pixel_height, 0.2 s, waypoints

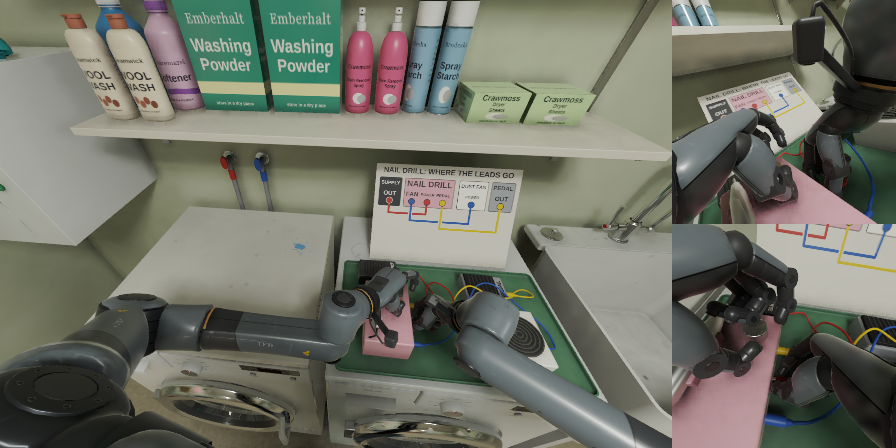R 194 599 304, -47 88 -10, 31 27 91, 0, tips 21 39 123, 25 62 123, 6 44 75, -13 41 67. L 170 531 341, 54 82 18, -44 46 -77, 15, tips 17 -24 106, 26 -68 109, 6 -44 75, -13 -41 66. Base. Camera 629, 0 66 75, 100 0 0

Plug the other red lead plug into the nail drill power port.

R414324028500500500500t502507498i499492497m500500500r500500499 L405298085501499499507t500508501i500500500m500500499r500500500 B500500500
